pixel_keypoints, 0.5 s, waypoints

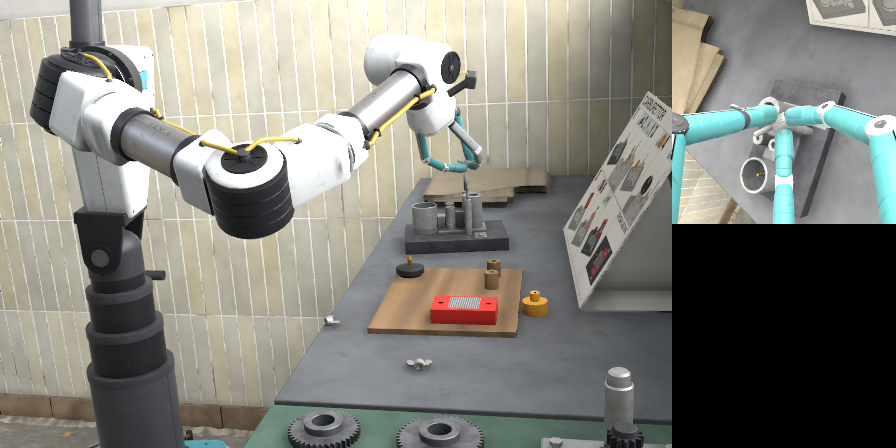R 233 -108 1454, 49 47 73, -16 88 -45, 8, tips 0 -12 199, 7 3 199, -10 6 199. Base. Camera 468, -7 -96 -26

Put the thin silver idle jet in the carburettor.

R588374534614401537622406538t500510497i489494496m513490494 B500499500
